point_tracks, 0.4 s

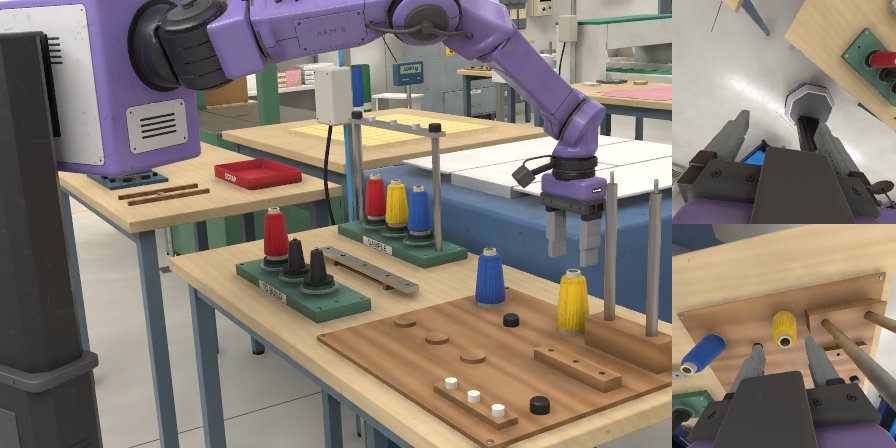R 368 45 1368, 5 97 24, 48 19 -85, 58. L -461 -246 1753, 6 97 25, 81 10 -58, 94. Base. Camera 534, -6 -97 -25
0: (572.6, 176.5, 1.339)
1: (554.0, 246.9, 1.401)
2: (590.0, 257.8, 1.334)
10: (96.0, 38.4, 1.723)
11: (122.7, 100.3, 1.720)
12: (85.3, 99.2, 1.786)
base: (0.000, 0.000, 0.000)

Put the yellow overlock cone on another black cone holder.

0: (573.8, 178.2, 1.338)
1: (555.6, 248.6, 1.401)
2: (591.7, 259.4, 1.334)
10: (95.6, 38.6, 1.724)
11: (122.3, 100.4, 1.721)
12: (85.0, 99.4, 1.787)
